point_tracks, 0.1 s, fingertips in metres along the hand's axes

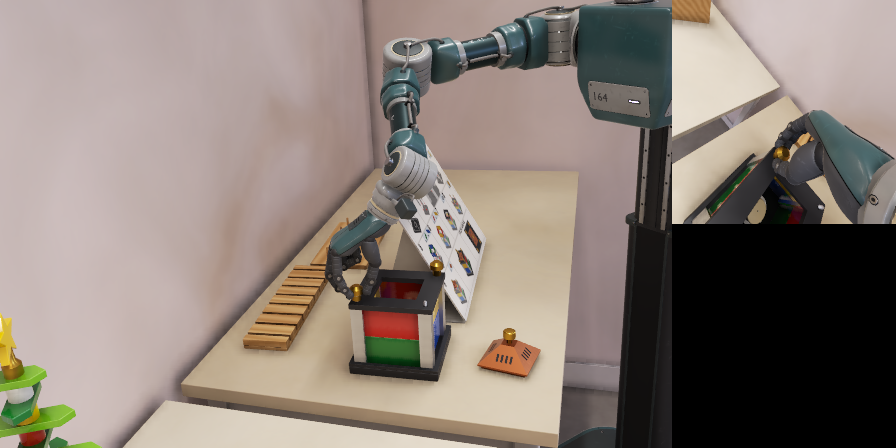R 35 112 1223, 9 93 35, -100 10 1, 16, tips 15 31 124, 24 59 125, 7 64 125, -10 43 56, -22 42 51. Base. Camera 714, -9 -93 -36
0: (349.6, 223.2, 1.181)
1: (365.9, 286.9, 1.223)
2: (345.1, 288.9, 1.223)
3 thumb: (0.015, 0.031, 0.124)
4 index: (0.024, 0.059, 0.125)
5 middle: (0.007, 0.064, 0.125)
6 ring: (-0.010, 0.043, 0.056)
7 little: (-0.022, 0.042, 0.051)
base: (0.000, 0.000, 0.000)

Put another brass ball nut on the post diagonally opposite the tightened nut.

0: (349.4, 223.7, 1.180)
1: (360.7, 289.1, 1.218)
2: (349.3, 287.8, 1.227)
3 thumb: (0.018, 0.052, 0.116)
4 index: (0.021, 0.048, 0.121)
5 middle: (0.006, 0.050, 0.119)
7 little: (-0.021, 0.042, 0.051)
base: (0.000, 0.000, 0.001)
